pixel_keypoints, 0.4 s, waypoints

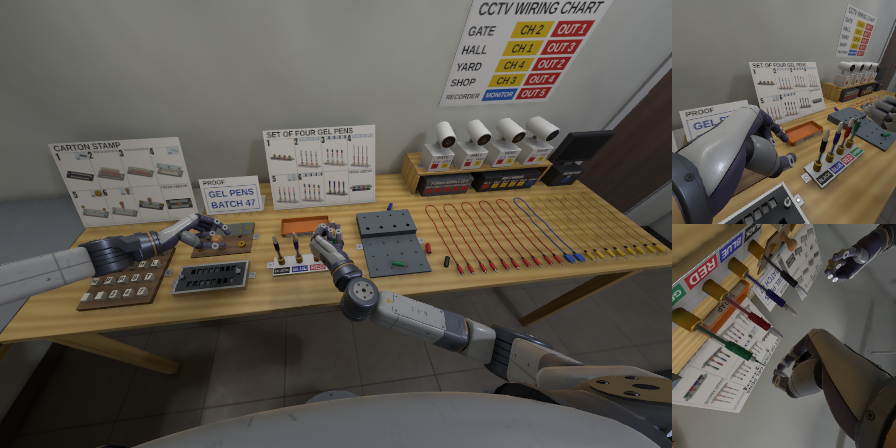R -11 10 625, 22 -72 66, -98 -17 14, 2, tips 15 33 125, 16 55 126, 7 43 71, -10 41 63, -21 39 58. L -305 38 606, 72 36 59, -13 91 -40, 10, tips 15 -29 124, 15 -64 125, 7 -44 74, -10 -40 66, -21 -39 60. Base. Head -7 49. Camera 654, 0 -66 -75

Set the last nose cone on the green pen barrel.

R483563517497509513491507511t499504500i500496499m500500500r500500500l500500500 L336495500385529497390510502t500500500i500500500m500500499l500500500 B500500500
